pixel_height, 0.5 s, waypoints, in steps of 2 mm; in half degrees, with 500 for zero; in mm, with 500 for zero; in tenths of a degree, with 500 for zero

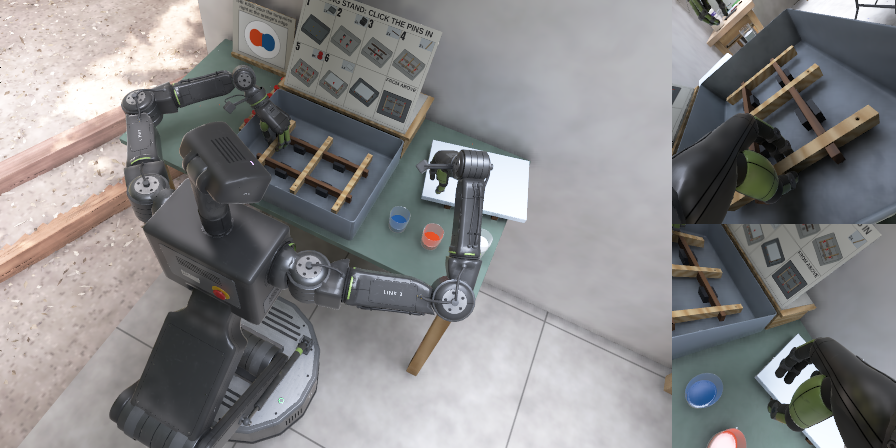R 322 1020 806, 0 100 0, -5 0 100, 29, tips 15 25 124, 23 69 125, 6 68 125, -10 40 66, -21 39 59. L -122 1166 1048, 1 100 -7, -87 4 49, 13, tips 15 -31 124, 24 -59 125, 7 -58 126, -10 -43 56, -22 -42 51. Base. Camera 2002, 5 84 55, 100 -6 0

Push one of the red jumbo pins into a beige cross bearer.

R436182491500500500499t500499500i500500500m500500500r500500500l501500500 L274144418500500500516t500506500i500491500m500489500r500501504l500501504 B500500500
